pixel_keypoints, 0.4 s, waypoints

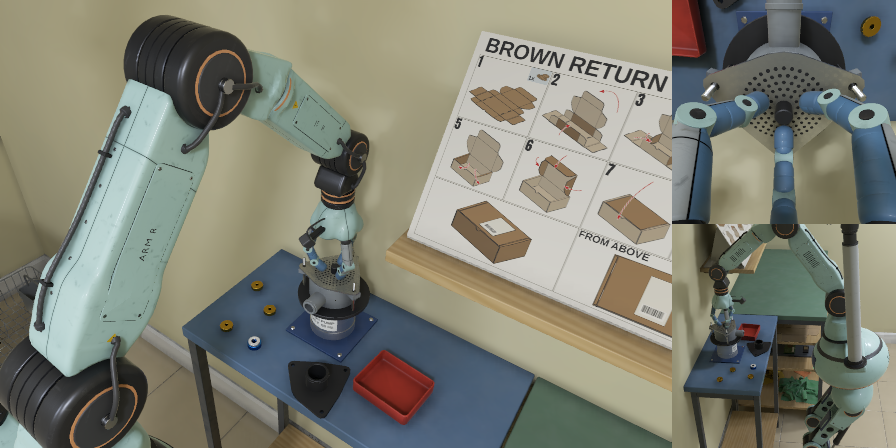R -2 79 1014, -3 80 59, -43 -55 72, 29, tips 0 -23 146, 20 12 147, -19 11 146. Base. Camera 834, 4 -80 -59

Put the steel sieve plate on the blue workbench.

R500484500502569505495552495t500508500i494496500m505497500
